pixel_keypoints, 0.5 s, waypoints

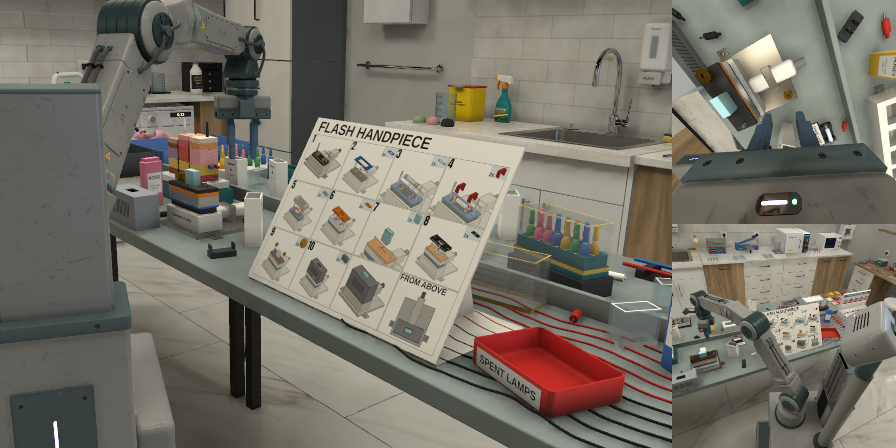R -198 -151 1431, -3 97 25, 94 -6 35, 34. Base. Camera 384, 2 -97 -25

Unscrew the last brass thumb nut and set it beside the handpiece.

R376296504369379523384384484 B500500500
